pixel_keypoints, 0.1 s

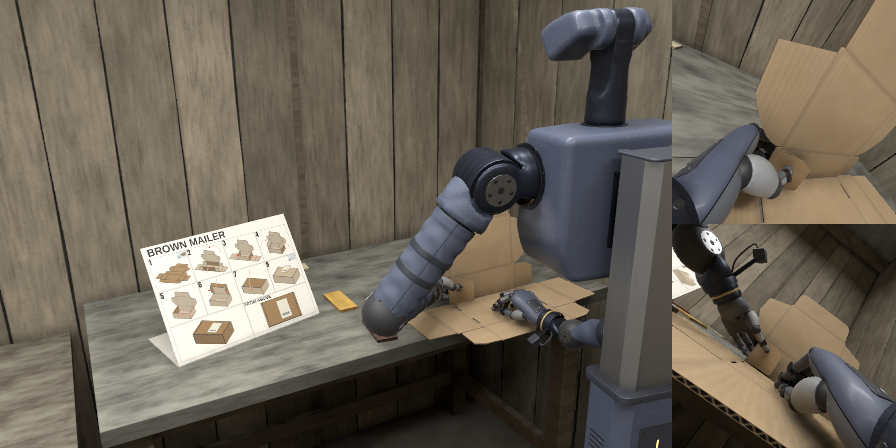R 447 238 1587, -42 33 85, -33 -92 19, 0, tips 15 54 120, 22 58 127, 4 55 127, -13 51 121, -28 49 110. L 346 177 1637, 86 22 46, 41 25 -88, 10, tips 16 -44 121, 21 -70 125, 4 -67 126, -12 -66 122, -28 -67 109. Base. Camera 1522, -4 -95 -30

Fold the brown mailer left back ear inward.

R691620504663642503659628504t501495502i498490496m501492497r500499500 L585581499623596494614588503t500516502i500491500m500493499r500495500l500491500 B500500500
